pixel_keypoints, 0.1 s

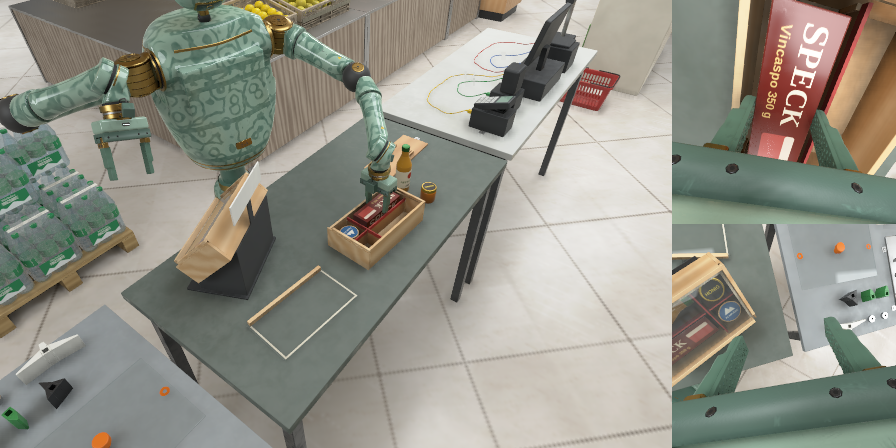R -476 -121 1038, 14 97 22, -59 26 -76, 80. L 134 -65 1455, 1 72 69, 75 45 -49, 57. Base. Camera 1020, -2 -74 -68

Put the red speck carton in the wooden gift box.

R284343500 L542430506548480508532467504
